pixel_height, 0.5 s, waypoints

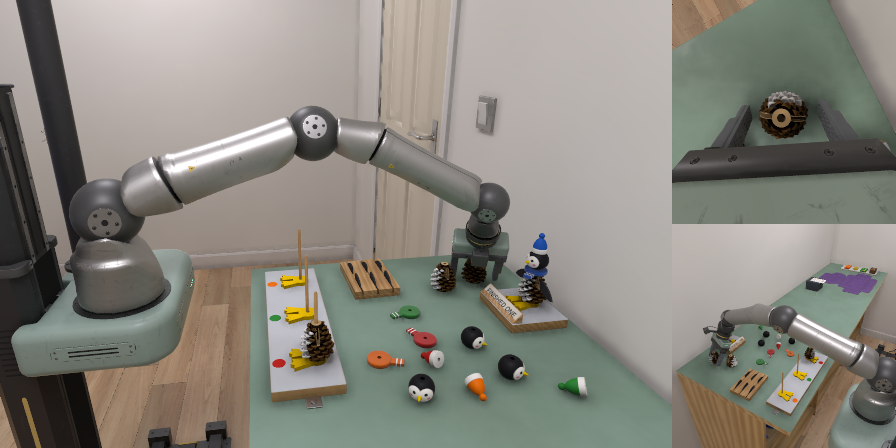R 319 464 923, 10 89 44, 97 0 -23, 80. Base. Camera 485, 0 35 94, 100 0 0

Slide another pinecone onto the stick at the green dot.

R473271023500500500467 B500500500
